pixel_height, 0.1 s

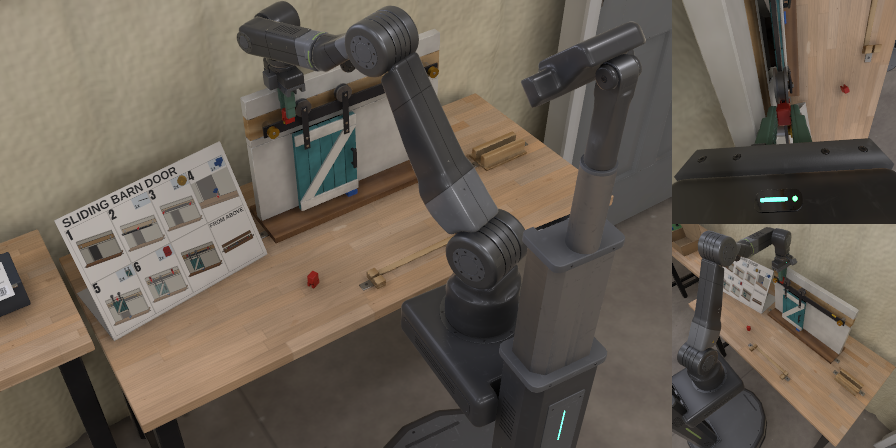R -159 1093 1592, 1 100 1, 51 1 -86, 17. Base. Camera 1430, -3 67 74, 100 4 0

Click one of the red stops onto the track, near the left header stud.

R287111331500500500483
